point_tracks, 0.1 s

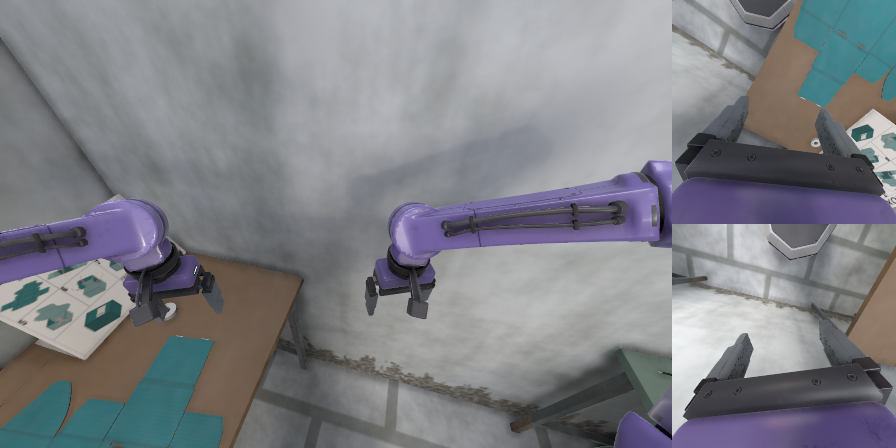R 121 164 513, 0 75 66, -99 10 -12, 94. L -280 162 474, 0 75 66, -99 10 -12, 94. Base. Head -9 42. Camera 1556, 0 -75 -66
0: (404.3, 265.3, 0.433)
1: (419.5, 298.2, 0.520)
2: (366.7, 305.9, 0.506)
10: (159.3, 268.1, 0.394)
11: (156.9, 311.7, 0.467)
12: (219.9, 303.2, 0.481)
base: (0.000, 0.000, 0.000)
head: (-0.156, 0.726)

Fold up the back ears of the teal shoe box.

0: (404.4, 265.8, 0.432)
1: (419.7, 298.7, 0.518)
2: (366.7, 306.4, 0.505)
10: (157.7, 269.1, 0.392)
11: (155.6, 312.6, 0.465)
12: (218.9, 304.0, 0.478)
base: (0.000, 0.000, 0.084)
